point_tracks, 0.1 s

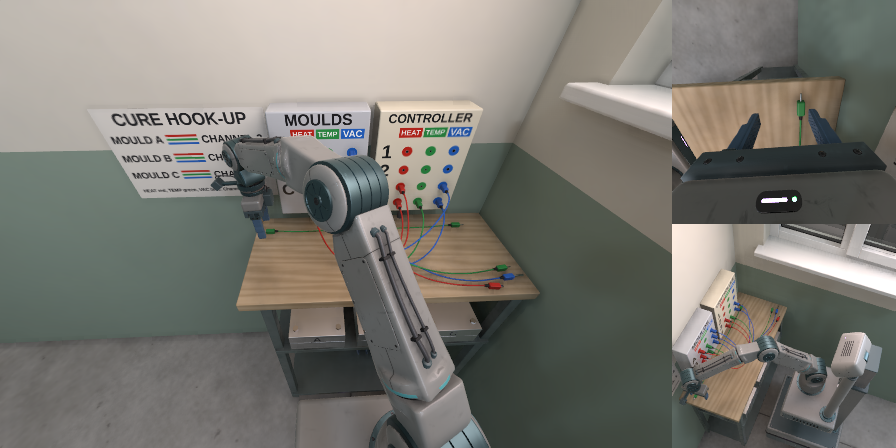R -211 4 729, 4 76 65, -8 -65 76, 70. Base. Camera 539, 0 -76 -65
0: (252.3, 189.8, 0.651)
1: (260.5, 234.9, 0.695)
2: (264.7, 214.9, 0.763)
base: (0.000, 0.000, 0.000)

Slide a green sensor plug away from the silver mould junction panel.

0: (253.5, 191.7, 0.655)
1: (261.1, 238.3, 0.693)
2: (266.2, 214.9, 0.773)
